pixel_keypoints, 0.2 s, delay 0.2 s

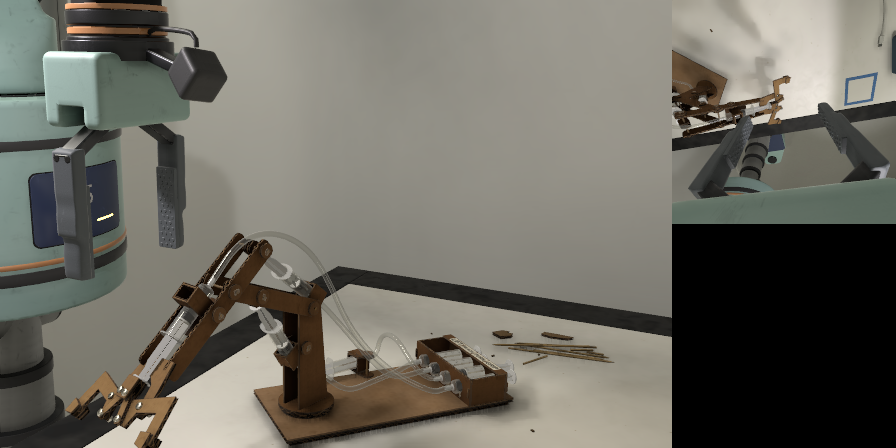R -142 14 514, -2 97 23, -45 20 -87, 80. Camera 356, 1 -97 -23

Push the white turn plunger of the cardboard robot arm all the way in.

R321241527367485517274521532
